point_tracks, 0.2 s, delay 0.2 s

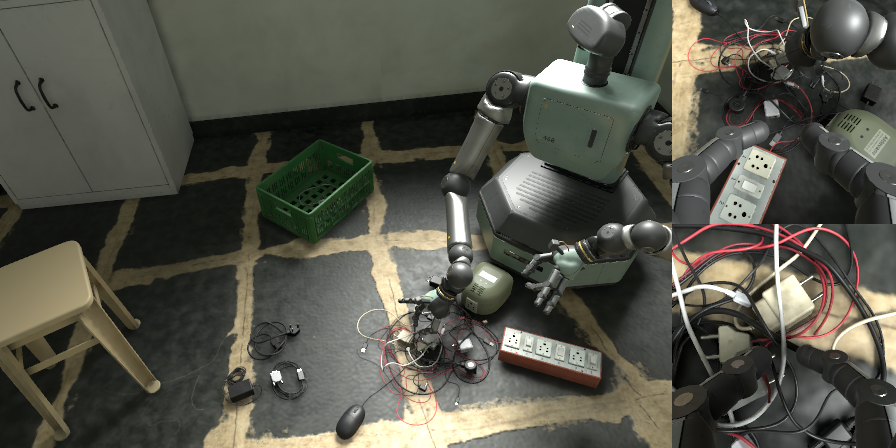R 267 330 1585, -43 76 49, -38 -64 66, 17, tips 0 -18 145, 23 103 129, 0 16 146, -23 102 129. L 532 150 1362, -70 49 52, 5 -69 73, 22, tips 0 21 145, 23 -103 129, 0 -18 146, -23 -103 129. Camera 1405, -9 -72 -69
0: (438.5, 300.5, 1.527)
1: (421.4, 330.6, 1.573)
2: (415.7, 321.7, 1.597)
3: (0.000, -0.018, 0.145)
4: (0.023, 0.103, 0.129)
5: (0.000, 0.016, 0.146)
6: (-0.023, 0.102, 0.129)
10: (569.9, 257.8, 1.300)
11: (526.8, 272.0, 1.377)
12: (530.4, 283.7, 1.346)
13: (0.000, 0.021, 0.145)
14: (0.023, -0.103, 0.129)
15: (0.000, -0.018, 0.146)
16: (-0.023, -0.103, 0.129)

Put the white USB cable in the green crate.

0: (438.2, 303.0, 1.535)
1: (421.1, 332.9, 1.581)
2: (415.5, 324.0, 1.605)
10: (569.8, 257.8, 1.300)
11: (526.8, 272.0, 1.377)
12: (530.3, 283.6, 1.347)
13: (0.000, 0.021, 0.144)
15: (0.000, -0.019, 0.146)
